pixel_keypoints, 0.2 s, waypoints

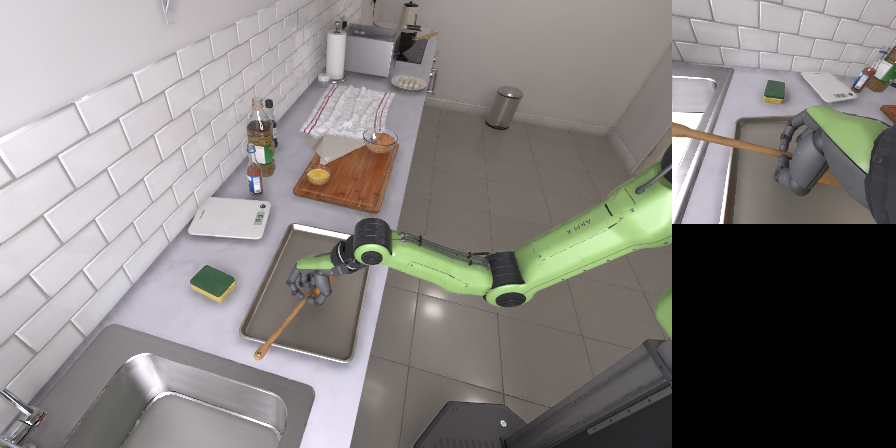R -66 166 733, -22 90 39, -76 -41 51, 0, tips 18 35 107, 23 54 108, 6 45 62, -10 43 55. Camera 698, 6 -72 -69

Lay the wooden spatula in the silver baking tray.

R498498578484567579480558581t502508496i498491494m500500501r500500500
